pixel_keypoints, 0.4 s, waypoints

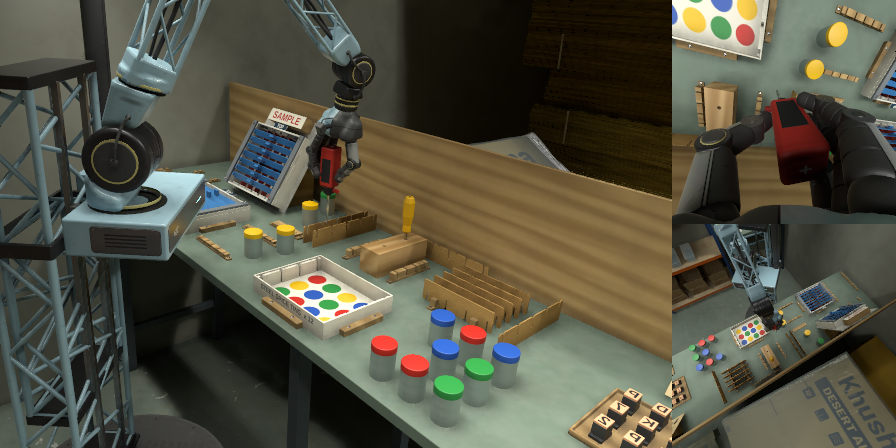R -10 -139 1481, -19 86 47, -76 -43 49, 36, tips 0 -26 174, 30 25 179, 0 34 179, -30 -2 174. Base. Camera 672, 6 -93 -37

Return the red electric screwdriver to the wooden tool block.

R565374473561443476551433477t500519493i500485495m500481495r500500500 B500500500
